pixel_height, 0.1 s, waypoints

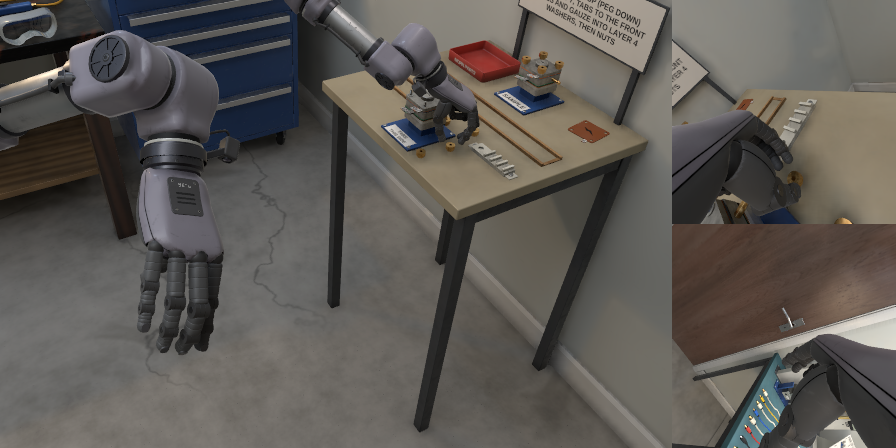R -158 505 438, -36 87 -35, 56 -10 -82, 96, tips 15 -12 123, 26 105 124, 5 106 125, -16 106 122, -40 102 103. L 271 760 1150, 0 100 0, -100 0 2, 25, tips 15 -27 124, 22 -67 126, 5 -67 125, -11 -40 66, -27 -38 60. Base. Camera 797, 2 66 75, 100 -3 0

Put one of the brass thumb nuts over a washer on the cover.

R169305291500500500500t500500500 L449143018499499500501t500500500i500500500m500501500r500500500l500500500 B500500500
